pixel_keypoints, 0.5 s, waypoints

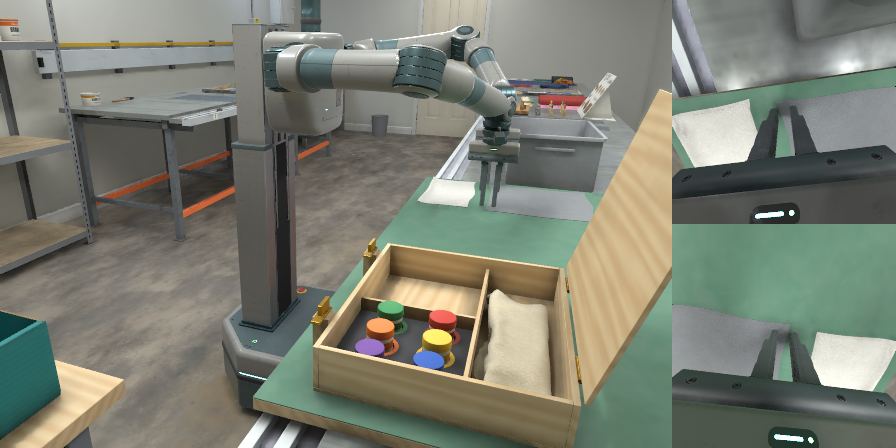R 426 -64 1413, 0 94 35, -94 -12 31, 20. L 504 -141 1622, 0 94 34, 94 12 -32, 20. Base. Camera 447, 1 -94 -35

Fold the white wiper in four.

R689376463694444461672441466 L688354475693413473673411477 B500500500
